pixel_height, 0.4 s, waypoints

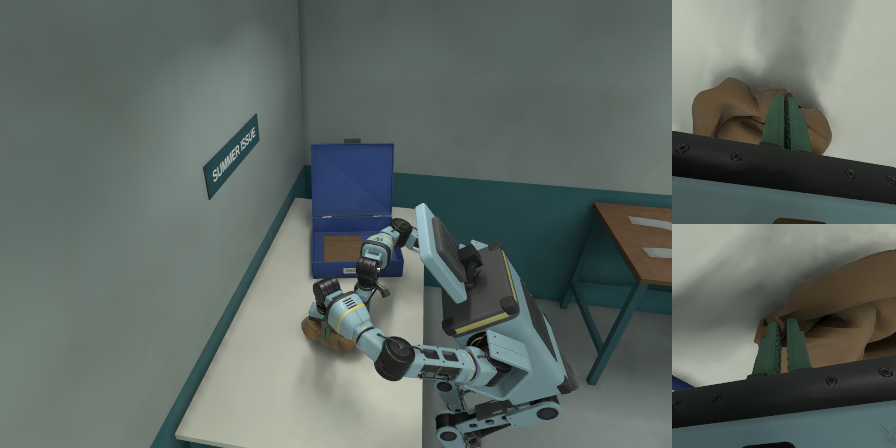R 120 1187 1208, 1 100 0, -47 1 -88, 8. L -28 1161 1060, -1 100 0, -96 -1 29, 3. Base. Camera 1292, 0 55 84, 100 -1 0

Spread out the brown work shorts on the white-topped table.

R367296139500494499497 L333330158500490499498 B500500500
